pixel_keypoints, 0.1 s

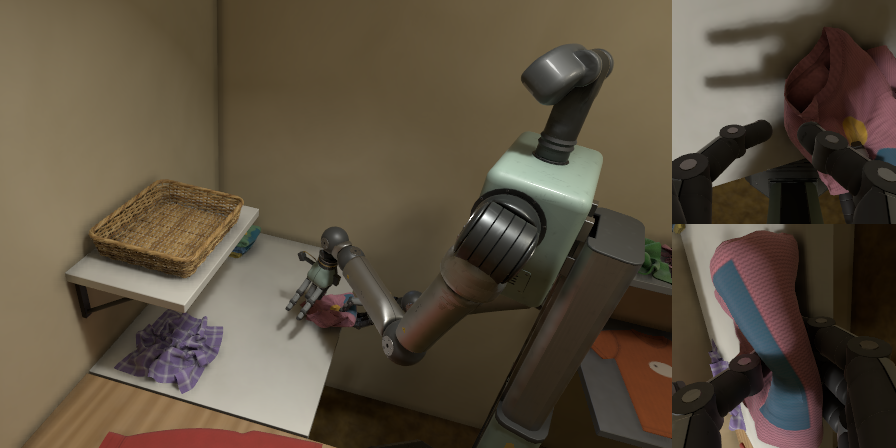R 32 287 1448, -86 22 46, 41 84 36, 7, tips 0 -14 145, 23 7 147, 0 11 147, -23 7 147. L -62 226 1366, -25 78 58, 61 -34 72, 17, tips 0 19 144, 23 -98 133, 0 -16 145, -23 -103 129. Base. Camera 1833, 13 -84 -53

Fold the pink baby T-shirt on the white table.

R543624500508629501510634499t500502500i500500499m500497499r500500499 L488568505483604507475617500t500501501i500496496m500498501r500500501 B500500500
